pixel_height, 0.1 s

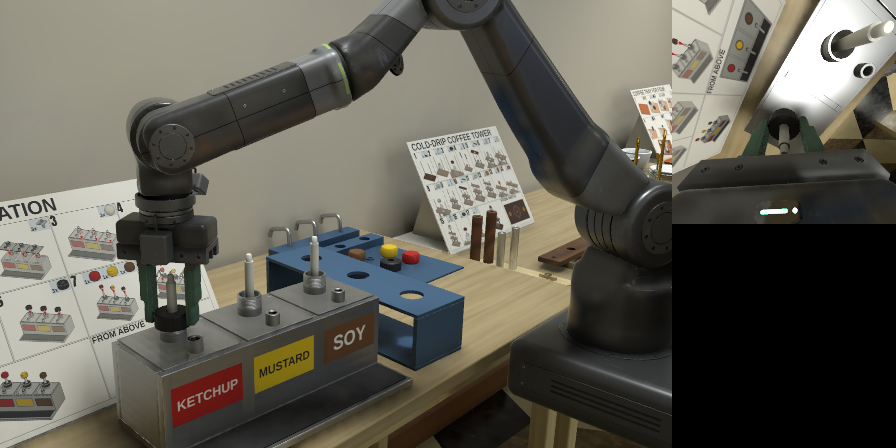R -199 351 821, 0 100 0, 99 0 -15, 42. Base. Camera 503, 0 28 96, 100 -1 0

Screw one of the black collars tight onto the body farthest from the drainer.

R171312151500556500490 B500500500
